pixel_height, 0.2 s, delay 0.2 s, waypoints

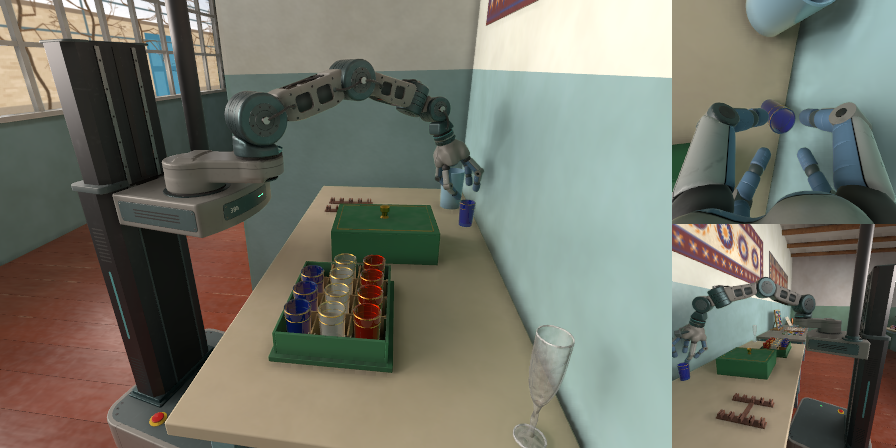R 388 355 1118, 42 91 1, 66 -30 -69, 62, tips 0 -41 157, 40 0 157, 0 40 157, -40 0 158. Base. Camera 481, -1 39 92, 100 2 0

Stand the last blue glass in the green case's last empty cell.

R462187124500500499500t500500500i500500500m500500500r499500500 B501500500
